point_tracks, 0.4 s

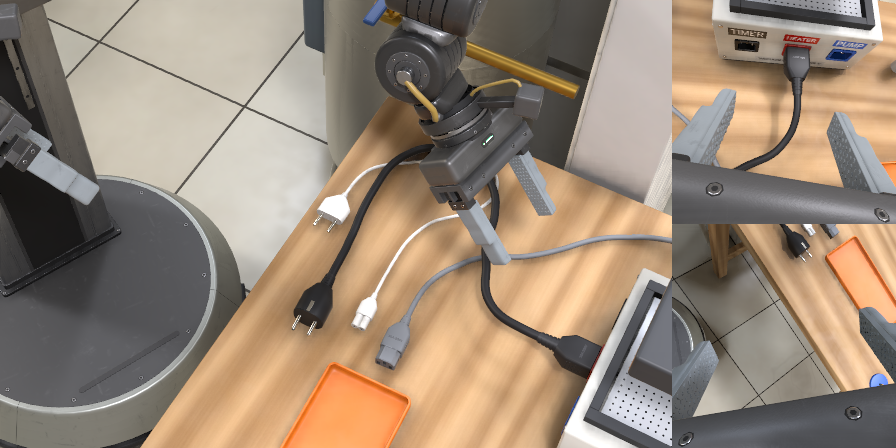R -261 -54 1038, 59 45 67, 55 39 -74, 110. L 188 4 1125, 51 79 33, -64 61 -47, 72. Camera 1900, 0 -56 -83
0: (-47.8, 97.9, 0.957)
1: (32.9, 142.2, 1.086)
2: (83.5, 190.3, 0.990)
10: (463.6, 130.2, 1.086)
11: (493.2, 255.2, 1.103)
12: (544.2, 200.2, 1.146)

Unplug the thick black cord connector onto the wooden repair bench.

0: (-47.4, 97.7, 0.957)
1: (33.1, 141.9, 1.086)
2: (83.9, 190.1, 0.990)
10: (484.4, 212.0, 1.091)
11: (529.2, 325.9, 1.118)
12: (564.5, 262.4, 1.161)
